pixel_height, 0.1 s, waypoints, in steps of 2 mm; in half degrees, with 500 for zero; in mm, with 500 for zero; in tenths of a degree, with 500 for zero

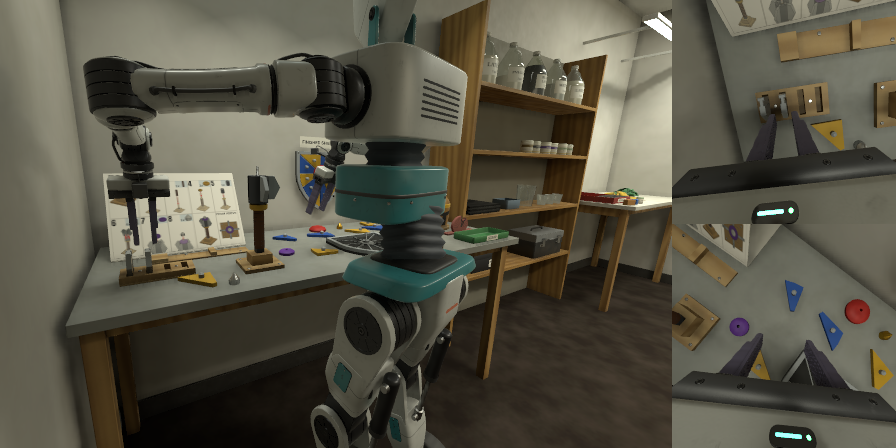R -69 191 1153, -33 92 19, 50 0 87, 78. L -497 226 796, -7 99 12, 86 0 52, 29. Base. Camera 1100, 1 21 98, 100 -3 0

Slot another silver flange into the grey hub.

R315208454499499500500 L146244429
